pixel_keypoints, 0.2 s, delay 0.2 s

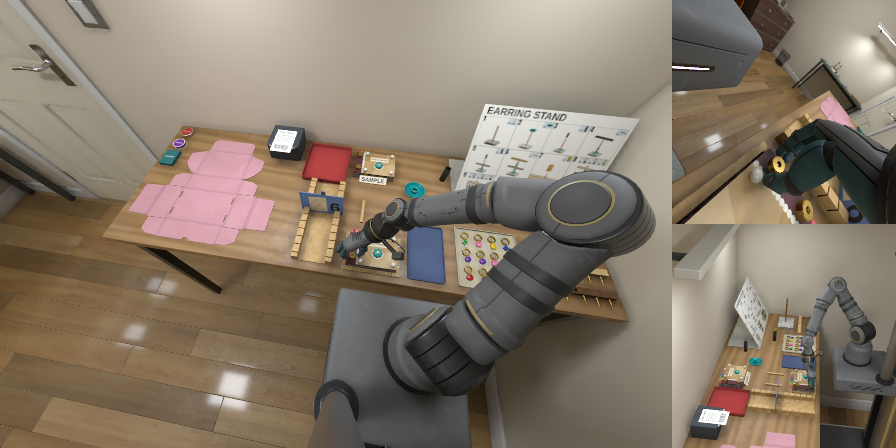R 48 91 719, 0 51 86, -100 6 -3, 26, tips 12 20 105, 17 58 106, 4 59 105. Base. Head 9 60. Camera 709, 0 -50 -86

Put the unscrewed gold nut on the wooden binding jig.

R518517500521544500510546500t500504500i500495500m500491500 B500500500
